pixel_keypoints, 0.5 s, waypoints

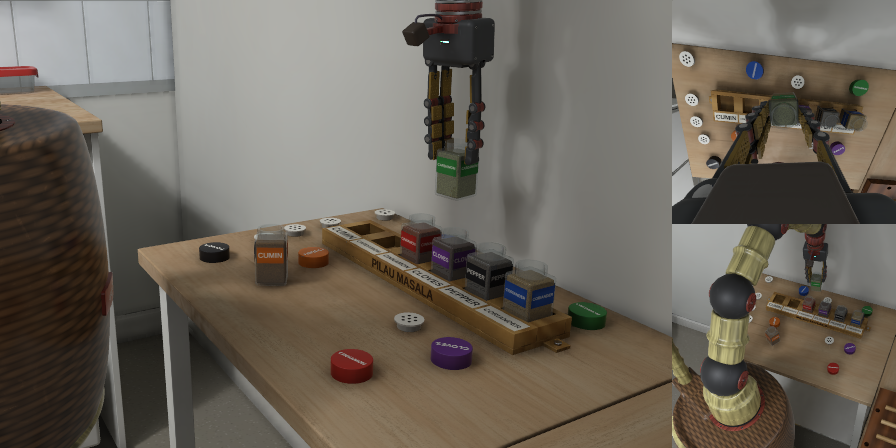R 174 -112 1063, 4 94 34, 64 24 -73, 45. Base. Camera 416, 1 -95 -31

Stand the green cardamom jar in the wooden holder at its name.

R559278558549390554572401556 B500500500
